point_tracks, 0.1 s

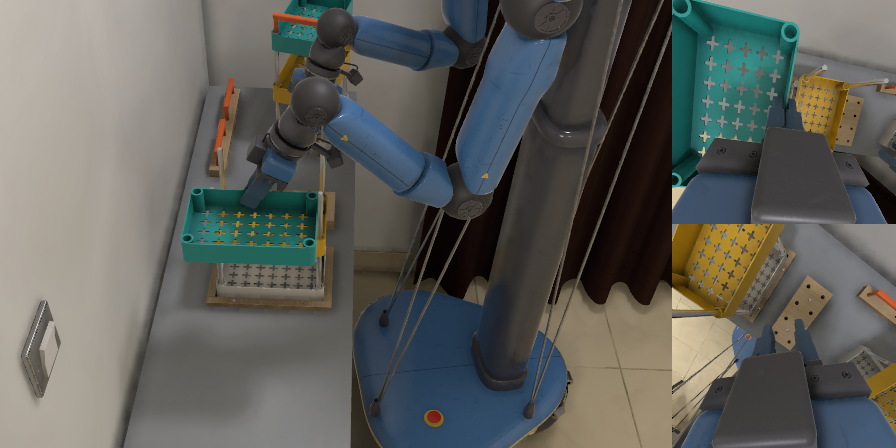R -72 -178 1655, -32 84 43, -69 -52 50, 30. L -142 -46 1390, -50 62 60, 1 -69 72, 6. Base. Camera 1264, 3 -72 -70
0: (317.7, 78.0, 1.604)
1: (307.3, 139.4, 1.643)
2: (290.4, 127.5, 1.668)
10: (283.1, 147.0, 1.317)
11: (250.7, 190.5, 1.399)
12: (249.3, 201.0, 1.380)
base: (0.000, 0.000, 0.000)

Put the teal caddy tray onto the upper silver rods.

0: (317.7, 77.9, 1.604)
1: (307.3, 139.3, 1.643)
2: (290.4, 127.4, 1.668)
10: (288.0, 122.1, 1.349)
11: (256.0, 167.0, 1.429)
12: (255.0, 174.6, 1.415)
